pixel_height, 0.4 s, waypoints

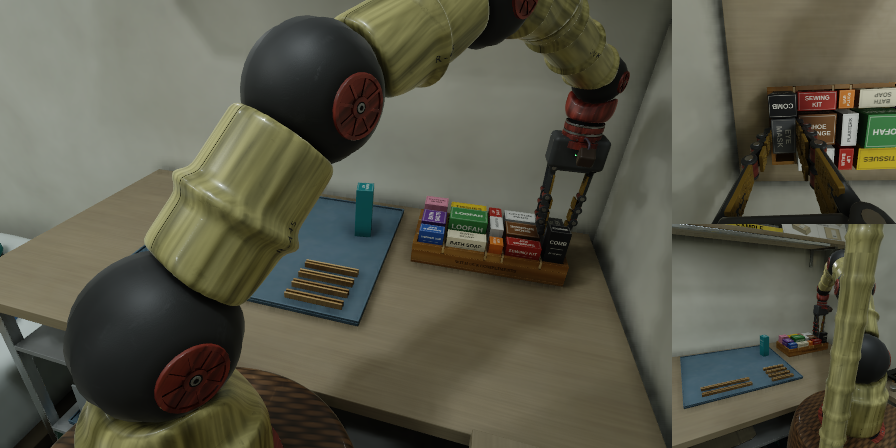R 441 414 760, 0 100 0, -96 -1 27, 35. Base. Camera 515, 1 49 87, 100 -1 0

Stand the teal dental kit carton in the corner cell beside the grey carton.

R554222100500500500515 B500500500
